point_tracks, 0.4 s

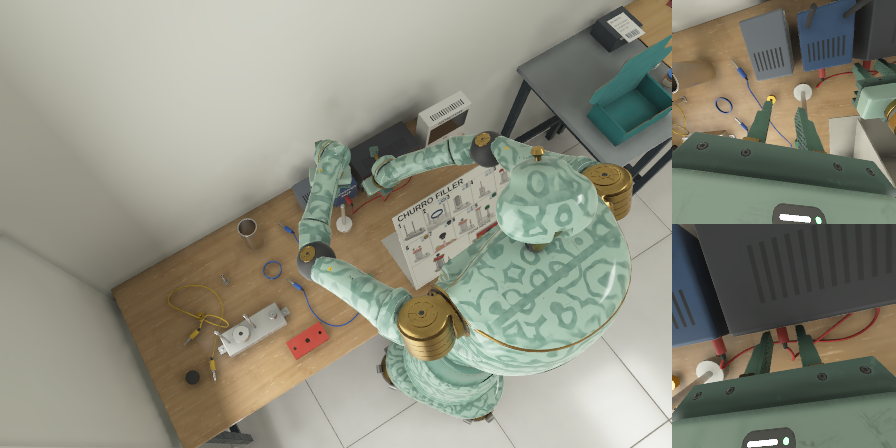R 125 -118 1749, -10 14 98, 85 -50 16, 32. L -23 -87 1580, -7 40 91, 99 -8 11, 32. Base. Camera 1624, -5 -38 -92
0: (381.3, 177.6, 1.631)
1: (367.3, 190.1, 1.744)
2: (381.1, 182.1, 1.753)
10: (329.5, 172.4, 1.471)
11: (336.1, 192.1, 1.583)
12: (318.1, 193.3, 1.577)
base: (0.000, 0.000, 0.000)

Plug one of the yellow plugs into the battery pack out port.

0: (383.1, 175.3, 1.611)
1: (368.9, 187.9, 1.725)
2: (382.7, 179.5, 1.733)
10: (330.1, 171.6, 1.468)
11: (336.9, 191.8, 1.580)
12: (318.7, 190.4, 1.578)
